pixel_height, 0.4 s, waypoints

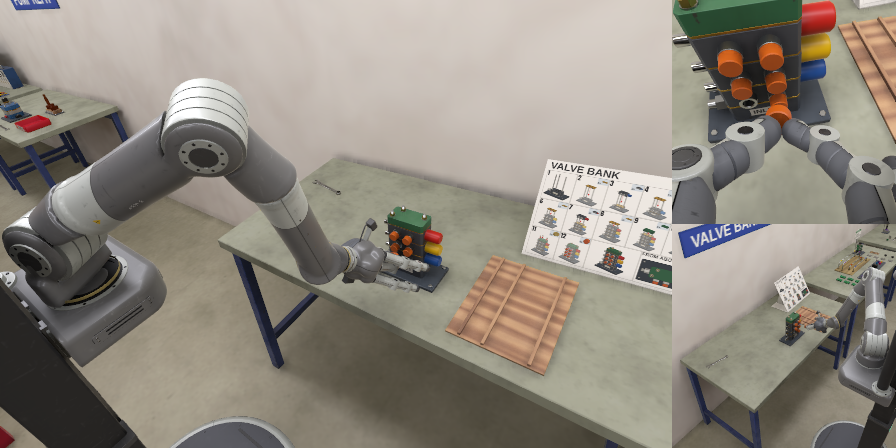R 55 703 793, 58 57 58, 65 10 -75, 0, tips 0 -14 176, 30 97 176, 0 9 178, -30 97 176. Base. Camera 860, -7 59 81, 99 12 0

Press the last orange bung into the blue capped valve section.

R383269097534485458500t500528484i500500500m500458471r500500500 B500500500
